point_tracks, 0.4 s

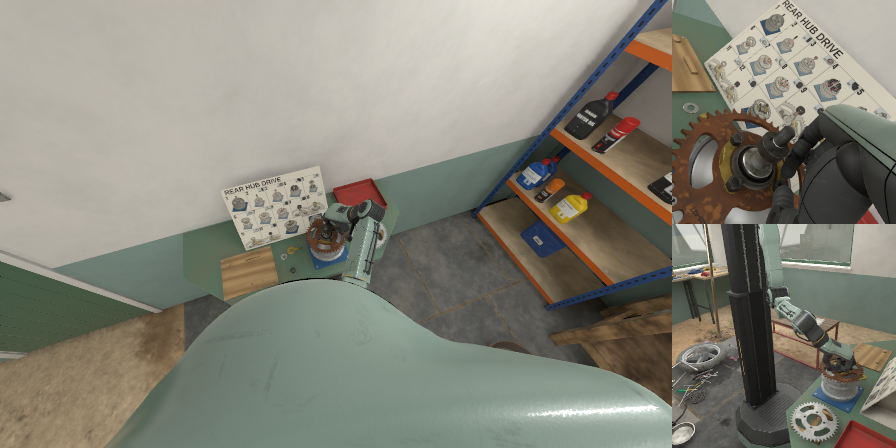R -8 19 991, -6 50 87, -77 -57 27, 3, tips 22 40 129, 25 71 131, 8 53 78, -13 50 69. Base. Head -14 58. Camera 993, 0 -54 -84
0: (335.0, 212.2, 0.887)
1: (335.3, 229.0, 0.988)
2: (331.1, 225.9, 0.994)
3: (0.022, 0.040, 0.129)
4: (0.025, 0.071, 0.131)
5: (0.008, 0.053, 0.078)
6: (-0.013, 0.050, 0.069)
base: (0.000, 0.000, 0.000)
head: (-0.243, 1.006)

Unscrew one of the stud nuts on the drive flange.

0: (334.3, 213.4, 0.887)
1: (334.6, 230.3, 0.987)
2: (332.5, 225.3, 0.998)
3: (0.022, 0.039, 0.128)
4: (0.024, 0.074, 0.131)
5: (0.008, 0.053, 0.089)
6: (-0.013, 0.048, 0.079)
